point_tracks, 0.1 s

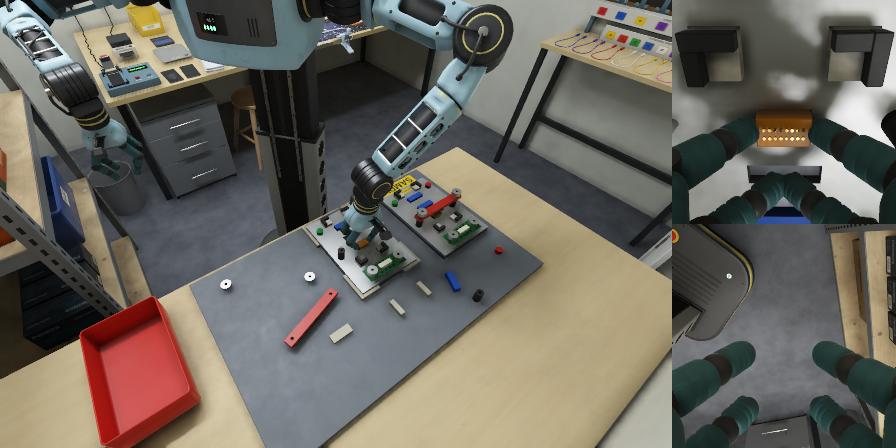R -521 -139 830, -3 60 80, -93 28 -24, 31, tips 19 -23 131, 19 24 131, -19 24 131, -19 -23 131. L 58 33 868, -7 56 82, -83 43 -36, 24, tips 19 20 130, 19 -21 131, -19 -5 130, -19 5 130. Base. Camera 716, -1 -66 -75
0: (98.4, 126.6, 0.734)
1: (135.6, 164.3, 0.836)
2: (113.4, 169.2, 0.824)
3: (0.019, -0.023, 0.131)
4: (0.019, 0.024, 0.131)
5: (-0.019, 0.024, 0.131)
6: (-0.019, -0.023, 0.131)
10: (364.0, 208.1, 0.769)
11: (350.4, 239.7, 0.860)
12: (364.2, 232.2, 0.876)
13: (0.019, 0.020, 0.130)
14: (0.019, -0.021, 0.131)
15: (-0.019, -0.005, 0.130)
16: (-0.019, 0.005, 0.130)
base: (0.000, 0.000, 0.000)

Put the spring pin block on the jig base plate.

0: (98.4, 126.6, 0.734)
1: (135.6, 164.3, 0.836)
2: (113.3, 169.3, 0.824)
3: (0.019, -0.024, 0.131)
4: (0.019, 0.023, 0.131)
5: (-0.019, 0.023, 0.131)
10: (363.7, 208.4, 0.770)
11: (352.5, 238.8, 0.863)
12: (361.7, 233.7, 0.874)
13: (0.019, 0.011, 0.127)
14: (0.019, -0.006, 0.126)
15: (-0.019, 0.008, 0.124)
16: (-0.019, -0.008, 0.124)
